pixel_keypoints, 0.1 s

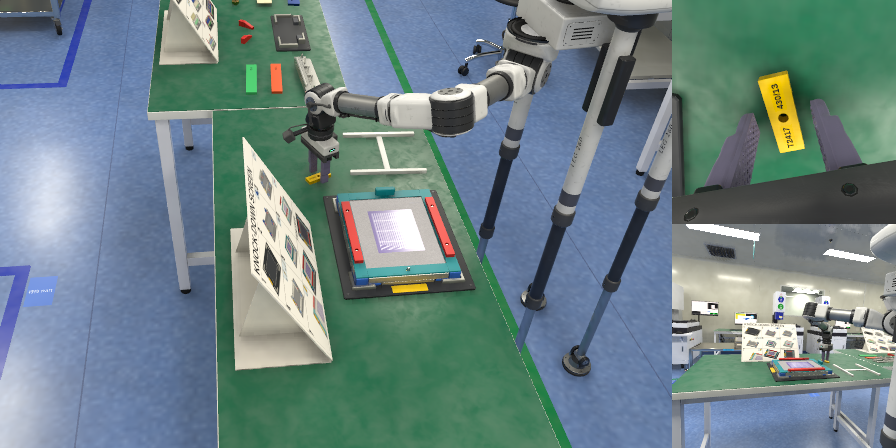R -46 -135 1817, -4 76 65, -56 -56 61, 44. Base. Camera 1905, 5 -76 -65

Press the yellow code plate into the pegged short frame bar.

R483368501488434501476414501
